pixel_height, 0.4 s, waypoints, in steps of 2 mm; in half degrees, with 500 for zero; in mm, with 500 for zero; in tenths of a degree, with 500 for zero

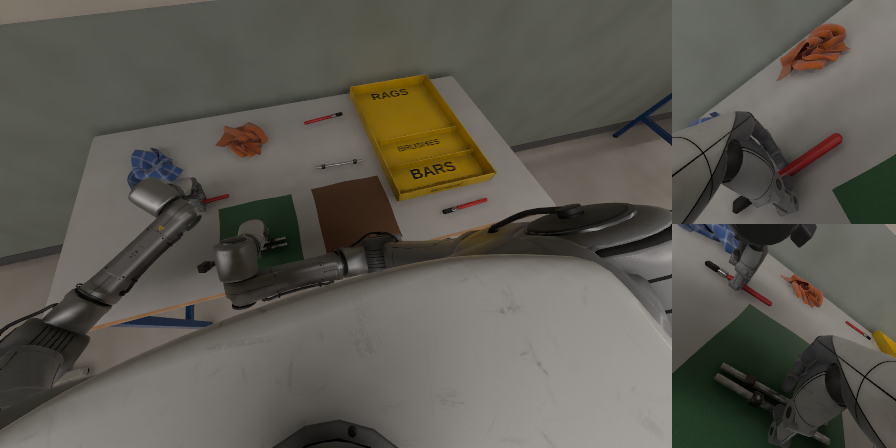R -235 645 242, 0 100 0, -16 0 99, 9, tips 17 33 123, 18 69 124, 7 47 80, -11 43 71. L -450 659 400, 0 100 0, 32 0 -95, 1, tips 18 -39 122, 19 -65 123, 7 -47 73, -11 -43 65. Base. Camera 1463, 0 90 44, 100 0 0

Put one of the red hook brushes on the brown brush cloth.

R257243411500500500499t500500500i500500500m500500500 L203201403500500500499t500495498i500504499m500500497r500499496 B500500500
